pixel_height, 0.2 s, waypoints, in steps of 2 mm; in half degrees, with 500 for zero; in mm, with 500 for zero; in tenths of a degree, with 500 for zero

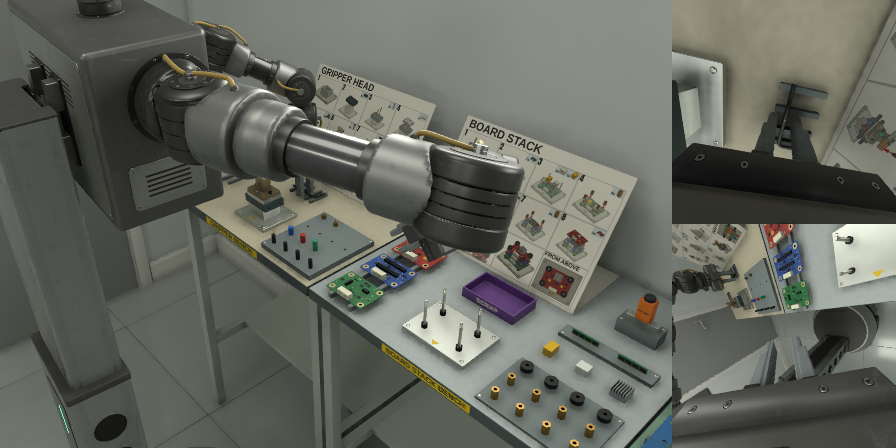R 106 666 975, -42 71 57, 42 71 -57, 22. L -95 893 1547, 0 100 0, 75 0 66, 20. Base. Camera 1774, -1 54 84, 100 1 0

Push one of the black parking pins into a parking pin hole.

R401239554500500500500 L303176461500499500500 B500500500
